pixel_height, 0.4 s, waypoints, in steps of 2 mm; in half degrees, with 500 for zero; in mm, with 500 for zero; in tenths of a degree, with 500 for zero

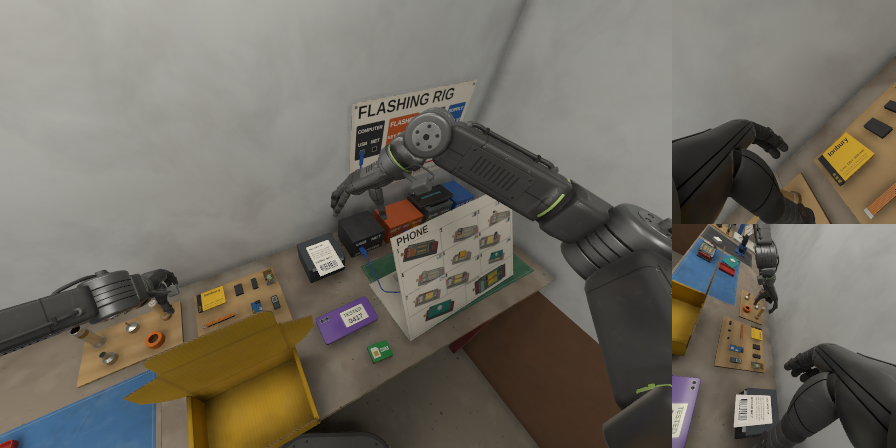R 49 362 375, 0 100 0, -99 0 15, 81, tips 13 -10 103, 18 89 104, 3 90 105, -11 90 102, -24 88 86. L -398 564 296, 1 100 -1, 38 -1 -93, 64, tips 13 -1 105, 20 -78 106, 5 -78 105, -8 -34 55, -18 -33 50. Base. Camera 1458, 0 72 69, 100 0 0

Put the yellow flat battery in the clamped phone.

R359212548500500500500t500500500i500500500m500500500r500500500l500500500 L206291408501493501500t500500500i500500500m500500500r500500500l500500500 B500500500
